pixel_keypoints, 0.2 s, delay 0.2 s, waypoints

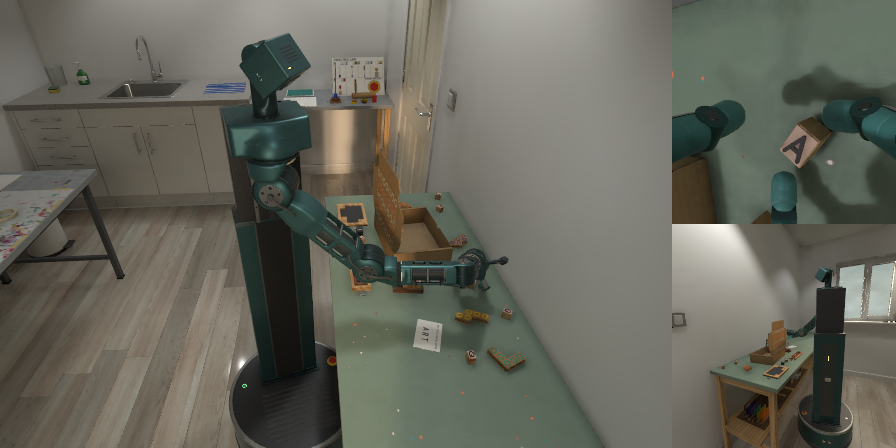R 459 178 1330, 31 44 84, -46 85 -27, 56, tips 0 -37 152, 31 18 152, -32 18 152. Base. Camera 929, -1 -83 -55

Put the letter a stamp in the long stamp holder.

R635560501639562502631596500t500500500i498499500m502499500 B500500500
